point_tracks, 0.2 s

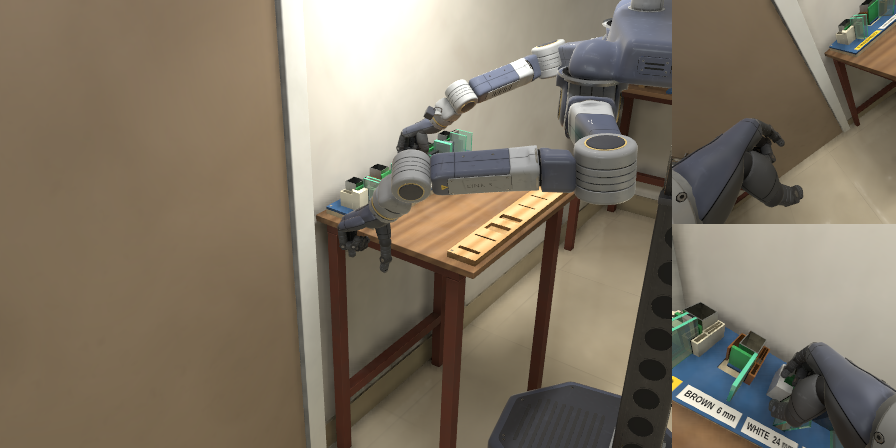R 207 -171 2021, -11 93 36, -77 -31 55, 22, tips 15 20 124, 15 71 125, 6 43 74, -10 40 66, -22 40 59. L 60 64 1379, 3 88 47, 72 31 -63, 43, tips 15 -7 125, 15 -86 125, 6 -43 74, -10 -40 66, -21 -39 59. Base. Camera 880, -3 -88 -46
0: (415.8, 119.0, 1.977)
1: (415.9, 163.3, 2.009)
2: (403.2, 159.3, 2.033)
3: (0.015, 0.020, 0.124)
4: (0.015, 0.071, 0.125)
5: (0.006, 0.043, 0.074)
6: (-0.010, 0.040, 0.066)
7: (-0.022, 0.040, 0.059)
10: (365.8, 199.9, 1.323)
11: (379.2, 262.6, 1.359)
12: (354.2, 251.4, 1.398)
13: (0.015, -0.007, 0.125)
14: (0.015, -0.086, 0.125)
15: (0.006, -0.043, 0.074)
16: (-0.010, -0.040, 0.066)
17: (-0.021, -0.039, 0.059)
base: (0.000, 0.000, 0.000)

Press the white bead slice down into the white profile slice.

0: (415.2, 120.4, 1.981)
1: (417.1, 164.8, 2.010)
2: (403.2, 160.9, 2.036)
3: (0.015, 0.019, 0.124)
4: (0.014, 0.080, 0.126)
5: (0.006, 0.044, 0.074)
10: (364.9, 199.8, 1.324)
11: (378.4, 262.5, 1.360)
12: (353.5, 251.3, 1.399)
14: (0.015, -0.087, 0.126)
17: (-0.021, -0.040, 0.059)
